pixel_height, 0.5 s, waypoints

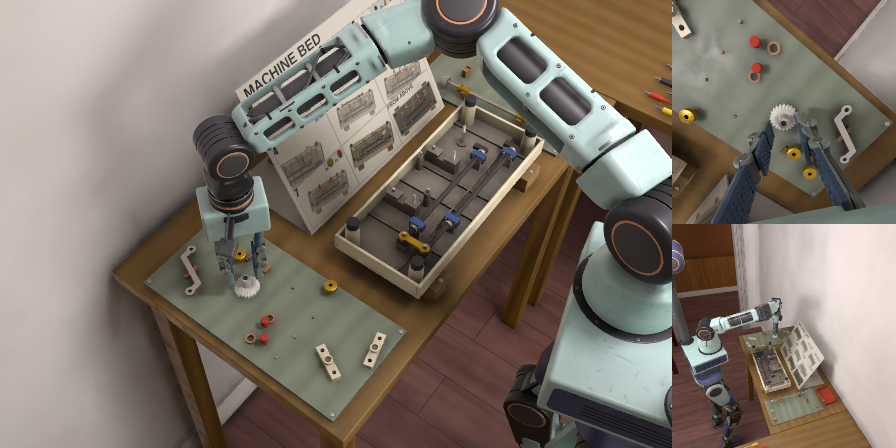R -154 1036 705, -1 100 0, -97 -1 -26, 31. Base. Camera 1093, -1 79 61, 100 1 0

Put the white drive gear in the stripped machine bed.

R244274037500500500500 B500500500
